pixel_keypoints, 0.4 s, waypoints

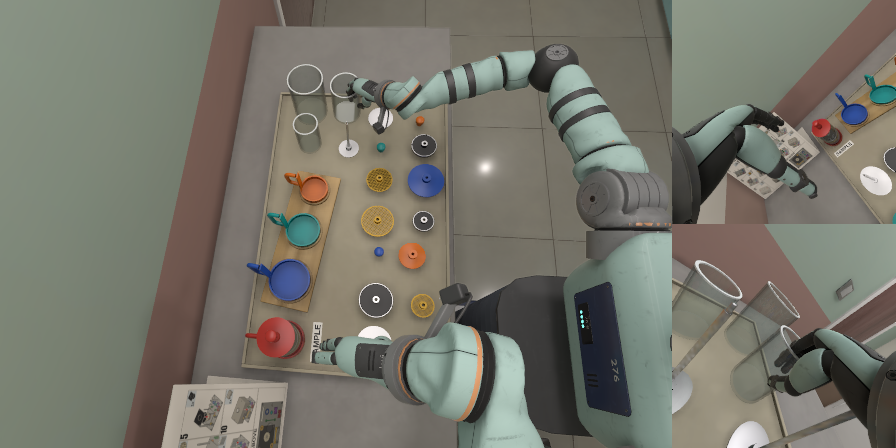R 53 -320 1028, -17 9 98, -70 -71 -5, 14, tips 13 26 105, 18 52 105, 3 53 105. L 33 169 515, 7 32 95, 100 4 -9, 81, tips 13 10 103, 18 -89 104, 3 -90 105. Base. Camera 1854, -7 -32 -95

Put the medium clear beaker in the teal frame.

R531289507523323506517314507t500507500i500494500m500493500 L523689500562694500486687500 B500500500
